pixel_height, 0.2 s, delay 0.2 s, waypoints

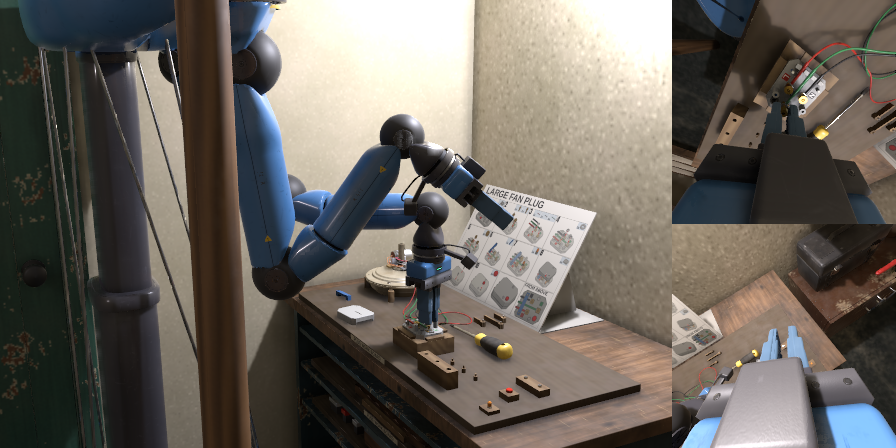R 279 291 1271, 77 64 -1, -1 0 -100, 14. L 179 544 1481, -1 100 0, 67 0 74, 11. Base. Camera 638, 0 23 97, 100 2 0

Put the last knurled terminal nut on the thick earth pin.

R501217348500499500500 L428317091500500500496 B500500500
